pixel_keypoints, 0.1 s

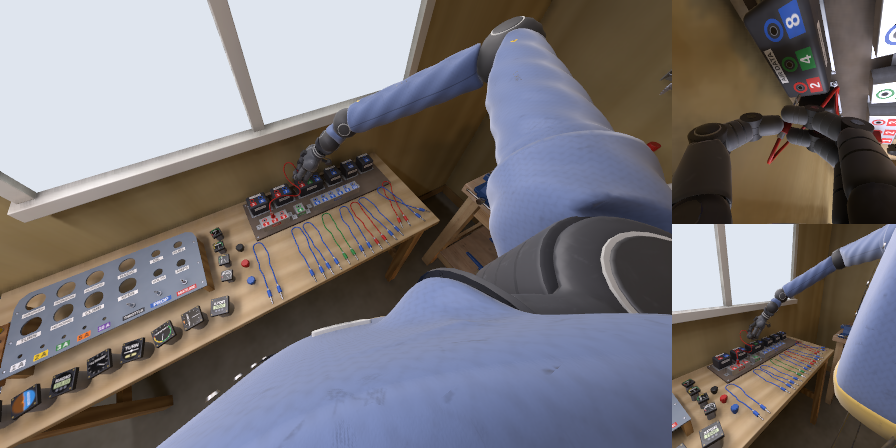R -172 -237 1015, -57 24 79, -4 95 -32, 0, tips 0 -12 158, 15 6 159, -15 14 160. Base. Head -24 57. Camera 856, 0 -55 -84

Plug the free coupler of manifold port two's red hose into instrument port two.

R474403504t500505496i500504503m500490493 B500500500 E501500
